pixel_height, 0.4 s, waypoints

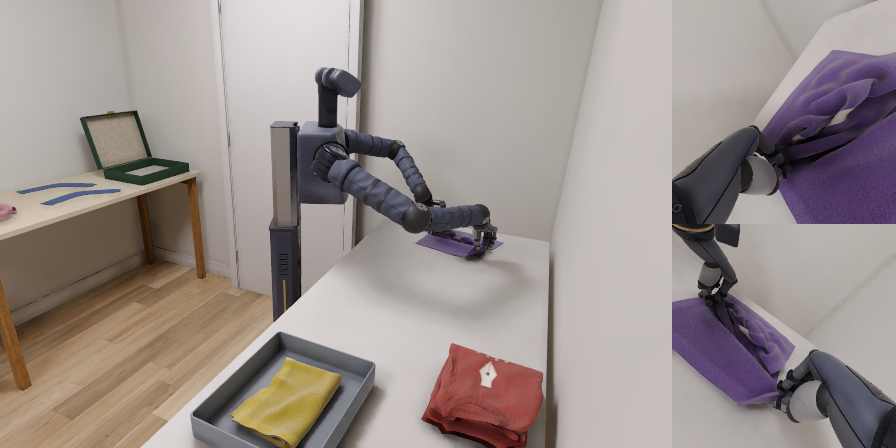R 566 677 1532, 9 99 14, 54 -17 82, 0, tips 15 38 125, 22 50 126, 2 50 126, -12 47 122, -28 49 109. L 447 725 1771, -4 100 -3, -79 -5 -62, 0, tips 11 -52 120, 19 -47 123, 4 -54 125, -13 -47 122, -28 -50 110. Base. Camera 742, 1 36 93, 100 -2 0

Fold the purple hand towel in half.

R478245065t504535483i498481491m502490495r500500500l500500500 L429230043505495493520t504525504i502482502m500486501r500481500l500479500
